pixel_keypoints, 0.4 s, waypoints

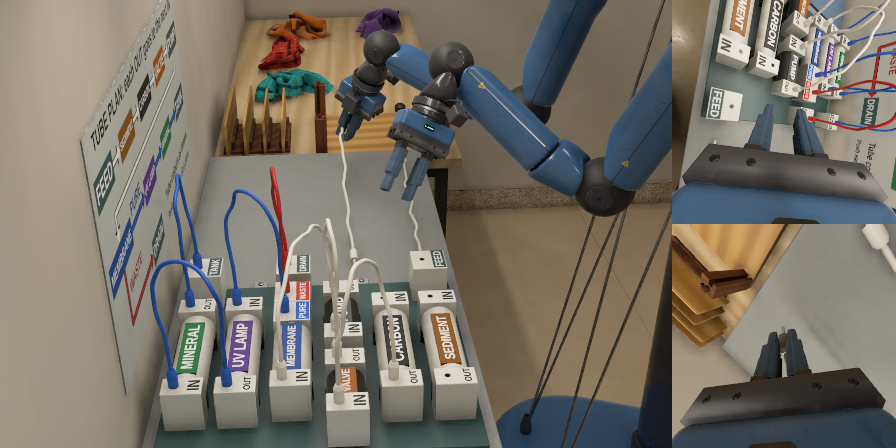R 22 -205 1950, -32 69 65, 76 59 -26, 13. L 102 -58 1436, -39 92 -5, -89 -39 -25, 29. Base. Camera 848, -3 -88 -48

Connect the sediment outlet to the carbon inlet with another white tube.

R527284499506360478513365477 L547375577519469579548479580 B500500500
